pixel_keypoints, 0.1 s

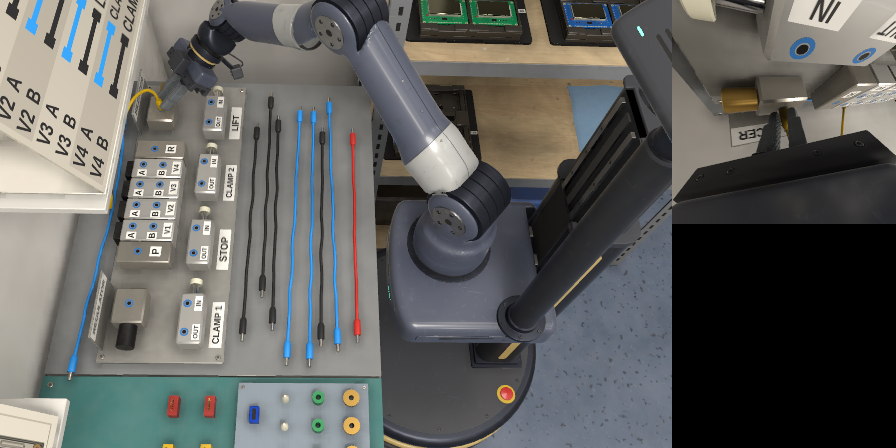R -352 -254 1272, -68 63 37, 50 77 -39, 13. Base. Camera 1073, 4 -48 -88

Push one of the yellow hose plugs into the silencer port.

R364251500325303501333325498 B500500500
